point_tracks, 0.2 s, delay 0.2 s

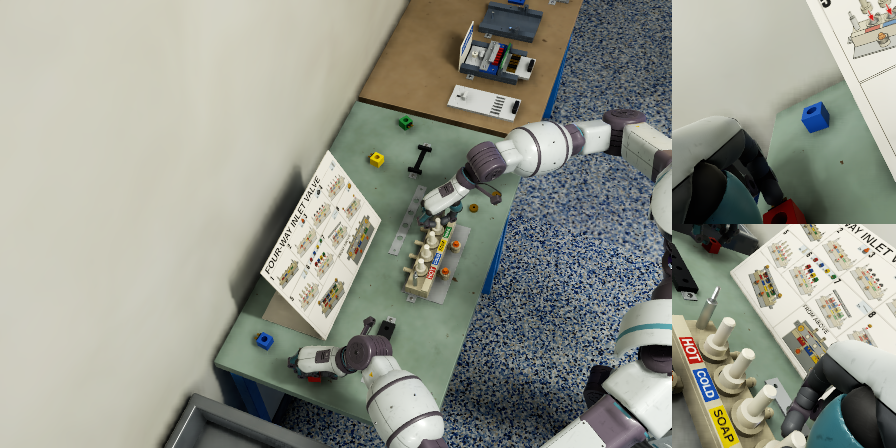R 286 0 2067, 0 56 83, -97 18 -13, 1, tips 24 42 132, 27 72 135, 9 55 79. L -58 387 1880, -10 56 82, 99 14 3, 17, tips 24 -32 134, 26 -83 135, 8 -56 79. Base. Camera 1772, -7 -57 -82
0: (440.9, 198.1, 1.968)
1: (439.3, 222.4, 2.068)
2: (432.1, 223.8, 2.065)
3: (0.024, 0.042, 0.132)
4: (0.027, 0.072, 0.135)
5: (0.009, 0.055, 0.079)
10: (316.2, 354.2, 1.781)
11: (319.5, 374.2, 1.880)
12: (305.3, 372.3, 1.879)
13: (0.024, -0.032, 0.134)
14: (0.026, -0.083, 0.135)
15: (0.008, -0.056, 0.079)
base: (0.000, 0.000, 0.000)

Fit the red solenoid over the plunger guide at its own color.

0: (440.9, 197.9, 1.967)
1: (439.7, 222.1, 2.067)
2: (431.7, 223.7, 2.064)
3: (0.024, 0.040, 0.132)
4: (0.027, 0.073, 0.135)
10: (319.7, 344.6, 1.754)
11: (320.7, 363.9, 1.855)
12: (313.1, 359.8, 1.859)
13: (0.024, -0.037, 0.131)
14: (0.027, -0.076, 0.133)
15: (0.009, -0.055, 0.080)
